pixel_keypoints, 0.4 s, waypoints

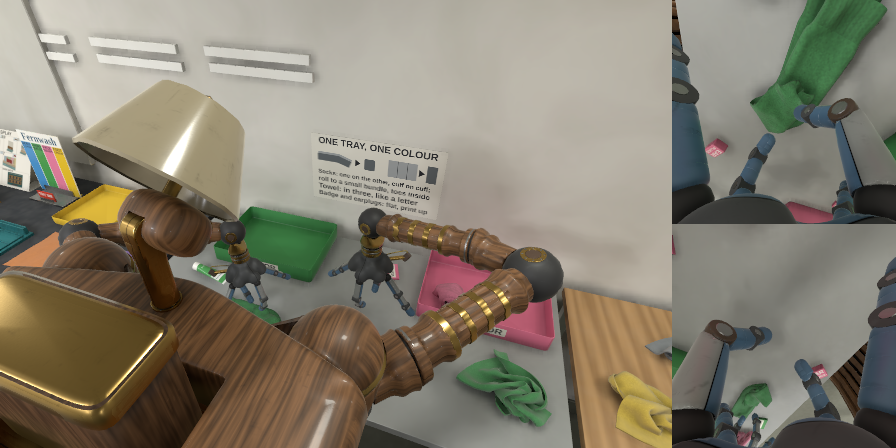R 103 223 1226, 1 80 60, -58 49 -65, 52, tips 0 -36 179, 144 0 160, 0 36 179, -144 0 159. L -275 269 1343, 16 87 47, -70 -24 68, 44, tips 0 32 179, 144 0 159, 0 -32 179, -146 0 158. Base. Camera 1908, -1 -80 -60

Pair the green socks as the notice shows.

R533562500538593502524616497t500500500i503500497m500501500r497500498 L419580476418610488430628487t500500500i502500498m500500500r500500500 B500500500
